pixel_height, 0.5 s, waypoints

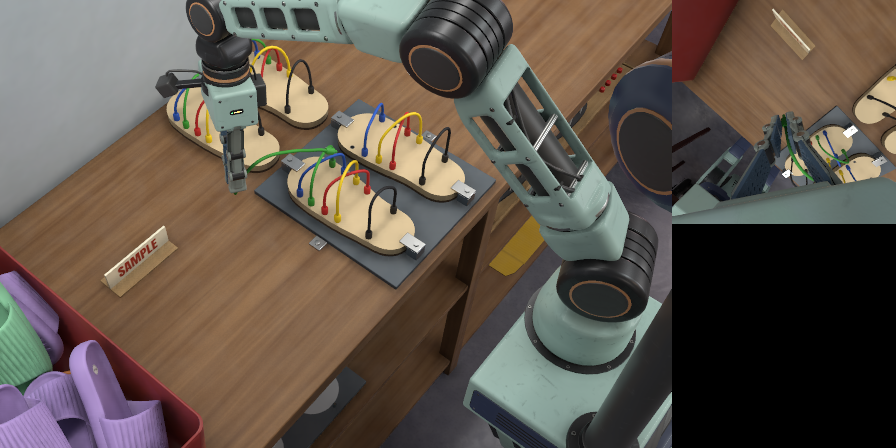R -147 979 818, -1 99 -16, -33 14 93, 11. Base. Camera 1191, 0 80 60, 100 0 0

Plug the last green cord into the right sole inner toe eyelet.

R285115239518493481489 B500500500
